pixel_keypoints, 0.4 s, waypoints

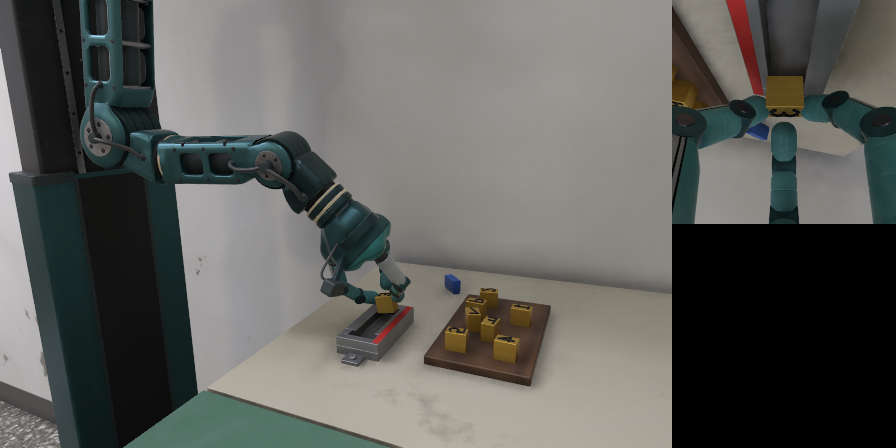R 73 93 715, 43 68 59, -60 -26 75, 16, tips 0 -21 152, 19 11 152, -5 3 145. Camera 1129, -4 -97 -22

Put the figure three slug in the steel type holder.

R529518486556605508546594491t500510496i487493493m500500500
